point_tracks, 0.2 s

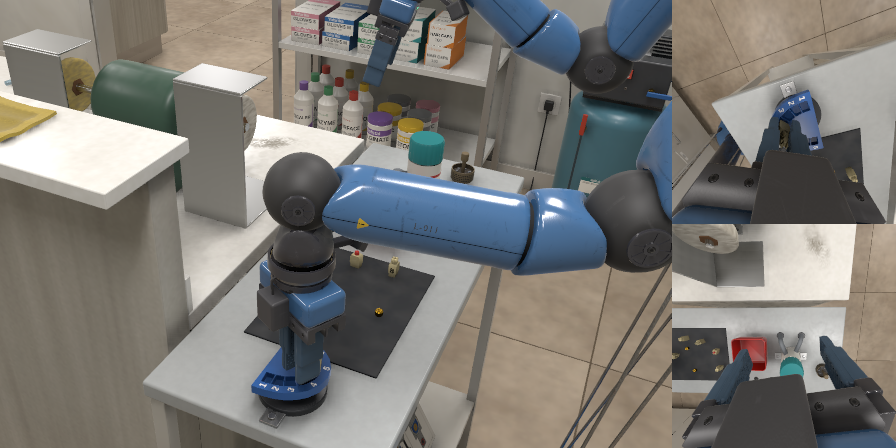R 72 -257 1149, -27 77 57, 25 -52 82, 94. L -40 157 800, -3 84 54, -59 -45 67, 16. Base. Camera 632, 4 -84 -54
0: (403.5, -6.3, 1.081)
1: (371.9, 76.8, 1.102)
2: (385.8, 53.3, 1.196)
10: (300.5, 276.9, 0.736)
11: (291.1, 352.9, 0.812)
12: (308.9, 371.5, 0.788)
base: (0.000, 0.000, 0.000)

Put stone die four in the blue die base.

10: (300.3, 279.4, 0.738)
11: (292.5, 356.7, 0.812)
12: (307.1, 372.0, 0.792)
